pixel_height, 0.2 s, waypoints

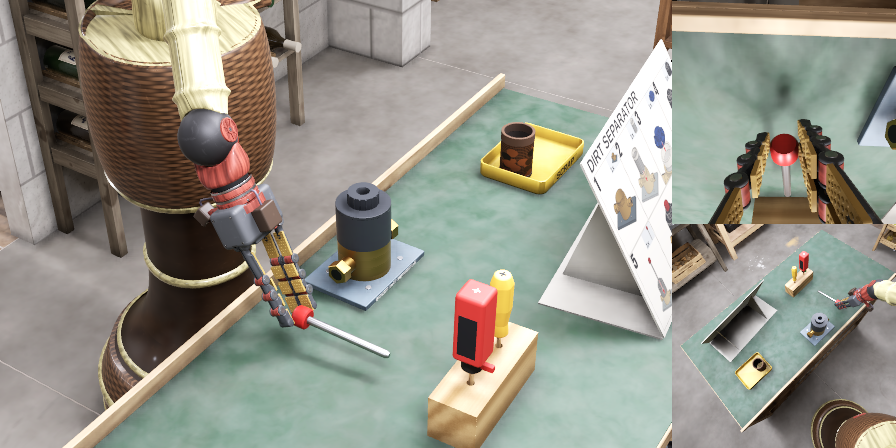R -99 1039 1257, 37 89 -26, 51 4 86, 30. Camera 1102, -2 58 81, 100 3 0

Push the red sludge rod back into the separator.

R293287091495489510486
